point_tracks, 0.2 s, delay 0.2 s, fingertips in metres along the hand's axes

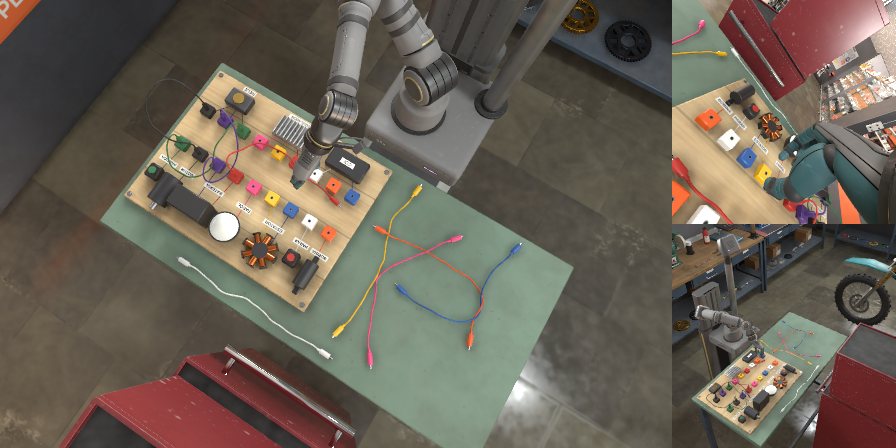R -76 -108 1069, -14 15 98, -61 77 -20, 16, tips 12 20 104, 13 60 105, 5 37 62. Base. Camera 1159, 0 -24 -97
0: (306.6, 162.5, 0.952)
1: (307.4, 170.8, 1.073)
2: (297.8, 182.5, 1.065)
3 thumb: (0.012, 0.020, 0.104)
4 index: (0.013, 0.060, 0.105)
5 middle: (0.005, 0.037, 0.062)
base: (0.000, 0.000, 0.000)

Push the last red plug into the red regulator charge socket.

0: (322.3, 160.9, 0.978)
1: (334.5, 179.4, 1.093)
2: (324.1, 189.8, 1.087)
3 thumb: (0.012, 0.019, 0.104)
4 index: (0.012, 0.060, 0.105)
5 middle: (0.005, 0.037, 0.061)
